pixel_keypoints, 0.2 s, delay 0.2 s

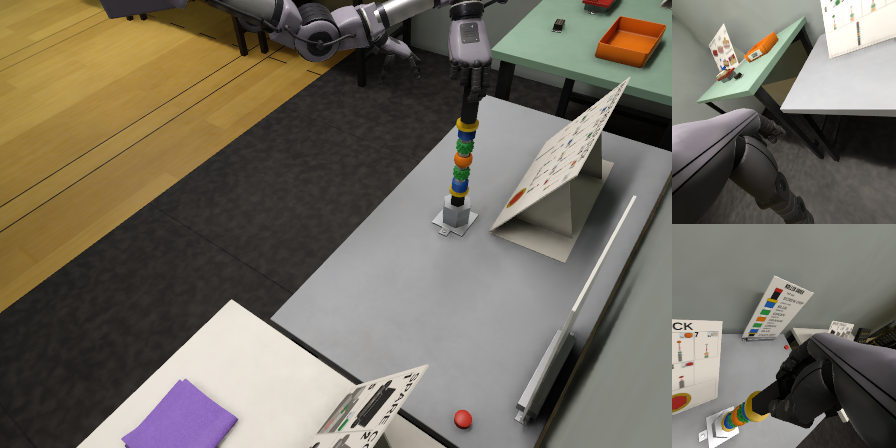R 285 -278 1036, 9 68 73, 4 73 -68, 27, tips 15 25 124, 22 66 125, 5 68 126, -12 41 59, -27 38 54. L 199 -463 1582, 8 68 73, -97 21 -8, 96, tips 15 12 123, 26 -105 124, 5 -106 125, -16 -106 122, -40 -102 103. Base. Camera 1705, -8 -68 -73

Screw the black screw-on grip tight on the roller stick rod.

R643216499635293494635306505t503524493i499488497m500487496r500501498l500500498 L562227500544286500579276500 B500500500
